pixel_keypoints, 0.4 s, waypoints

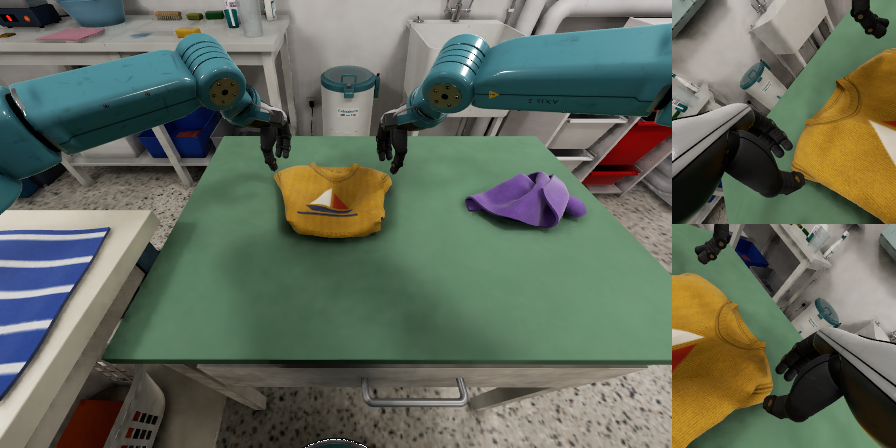R 113 -133 542, 0 67 74, -26 -71 65, 33, tips 15 23 124, 21 70 125, 4 71 125. L -123 -141 549, 0 67 75, -26 72 -64, 33, tips 15 -23 124, 21 -70 126, 4 -71 125. Base. Head 0 49. Camera 1216, 0 -66 -75

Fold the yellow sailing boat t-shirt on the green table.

R556333596552419589544401576t500500500i500500500m500500500 L437329595442417580451395582t500500500i500500500m500500500 B500499500 E501500
